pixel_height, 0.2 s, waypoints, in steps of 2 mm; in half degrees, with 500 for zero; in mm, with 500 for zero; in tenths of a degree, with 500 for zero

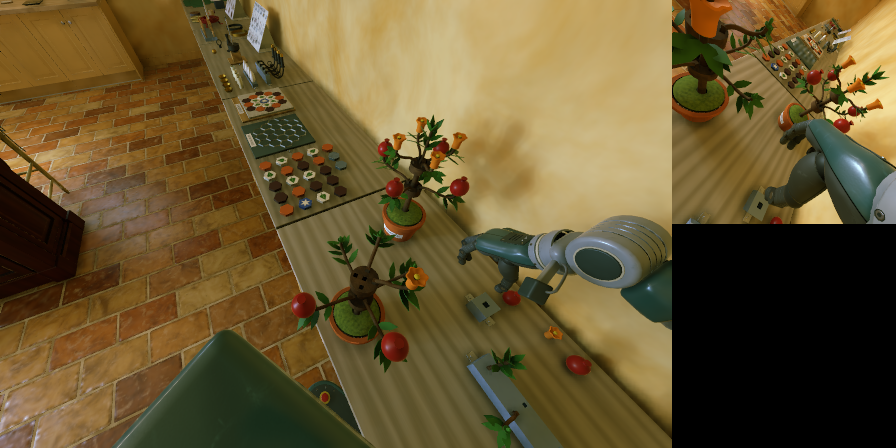R 301 462 229, 13 99 -4, -49 10 86, 66, tips 15 6 125, 24 87 126, 6 87 126, -10 41 66, -21 39 59. Base. Camera 1595, 0 79 61, 100 0 0

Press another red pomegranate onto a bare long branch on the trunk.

R491274548502522502500t500500500i500500500m500500500l500500500 B500500500
